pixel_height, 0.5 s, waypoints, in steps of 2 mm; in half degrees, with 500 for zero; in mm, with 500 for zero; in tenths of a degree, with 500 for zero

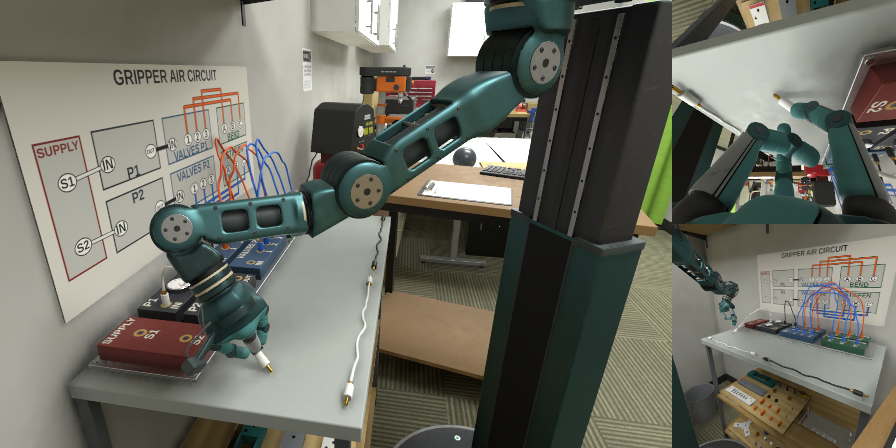R -133 427 534, 16 91 39, -63 -21 75, 27, tips 0 29 107, 16 9 153, -16 9 152. Base. Camera 1350, 0 36 93, 100 0 0

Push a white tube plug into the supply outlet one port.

R254351449493506497499t500500499i500500500m500499501
